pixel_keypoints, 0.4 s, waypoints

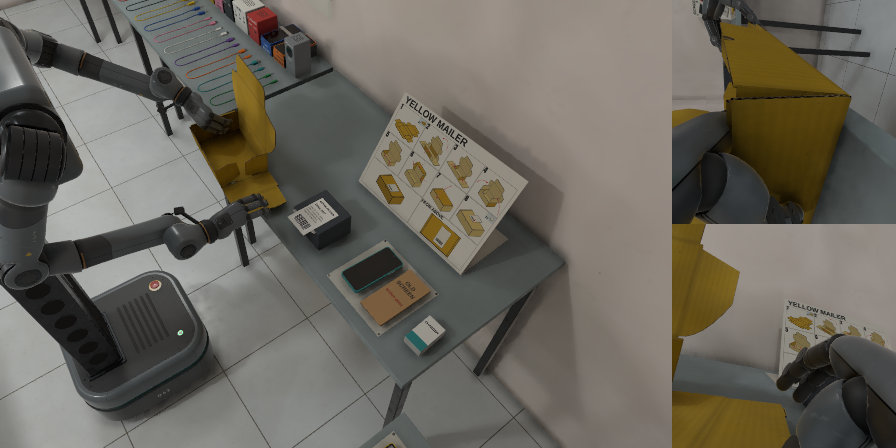R -238 -41 1411, 41 -11 90, 76 -50 -41, 68, tips 17 4 124, 27 89 125, 6 89 124, -16 89 121. L -363 -314 1624, 65 18 74, -46 -69 56, 5, tips 17 -36 123, 24 -57 124, 6 -58 123, -13 -57 121. Base. Camera 1125, 1 -61 -79

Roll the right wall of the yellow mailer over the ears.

R396483502411487501431466503t500500500i500500500m500501500r500500500 L355339498386354498387358501t502484494i499507497m500502499r500504498 B500500500
